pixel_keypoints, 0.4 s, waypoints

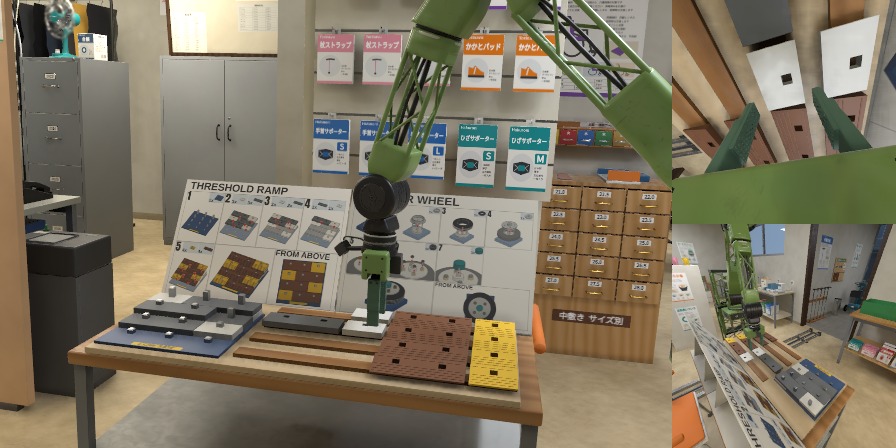R 79 182 1324, -3 98 19, 23 -18 96, 70. Base. Camera 478, 3 -98 -19

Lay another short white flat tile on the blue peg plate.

R541566504534664503542642503 B500500500
